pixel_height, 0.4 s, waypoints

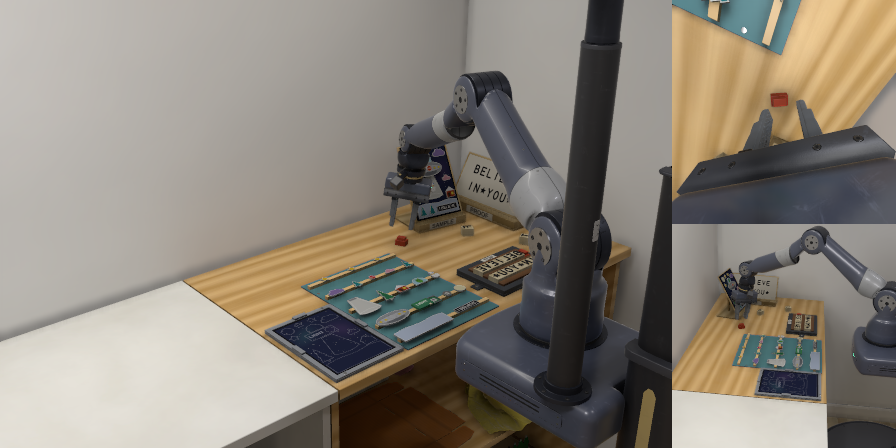R 153 784 1844, -13 99 6, -97 -14 19, 38. Base. Camera 844, -1 39 92, 100 1 0

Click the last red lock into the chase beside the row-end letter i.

R400222058491531486500 B500500500
